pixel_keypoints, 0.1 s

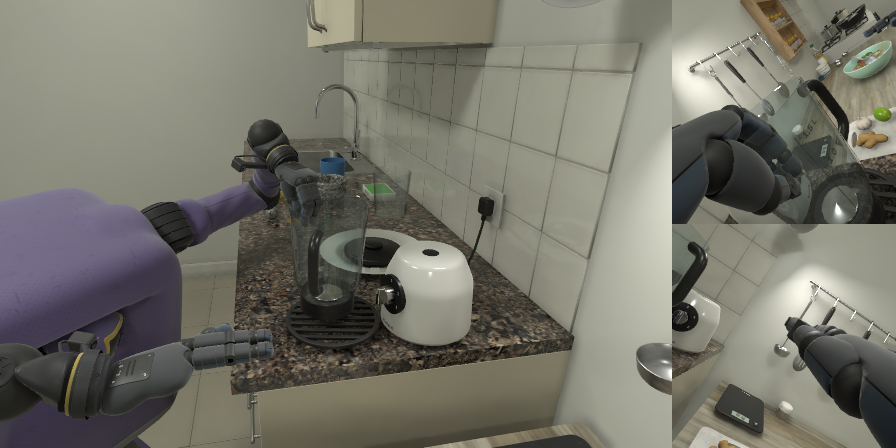R -138 193 494, 58 62 53, 79 -59 -18, 26, tips 52 88 63, 26 130 85, 7 130 85. L -60 -11 804, 20 98 7, -64 7 76, 0, tips 17 -36 105, 26 -50 107, 7 -50 107. Camera 482, 0 -93 -37

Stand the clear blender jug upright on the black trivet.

R295673500367760499393732501t500500500i500499501m500499500 L455404508465499505471497505t505469481i500522486m500513493
